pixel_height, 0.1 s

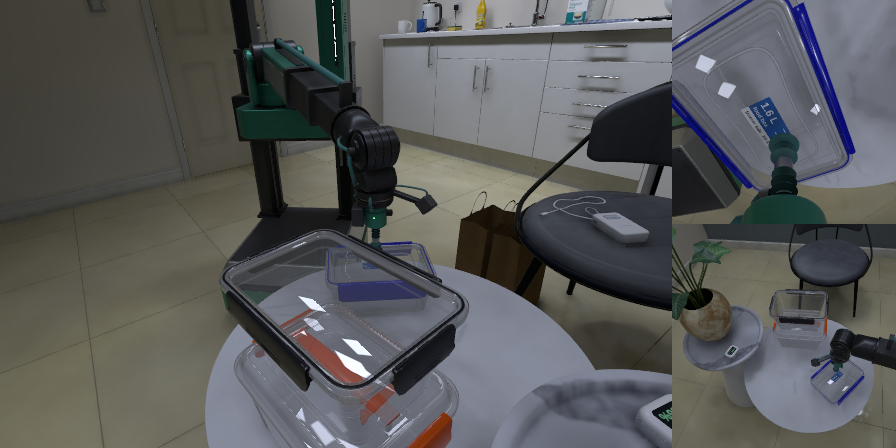R 52 367 620, 0 100 0, -21 0 -98, 40. Camera 491, -3 44 90, 100 6 0

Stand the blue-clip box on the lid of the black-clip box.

R376255104500500500500
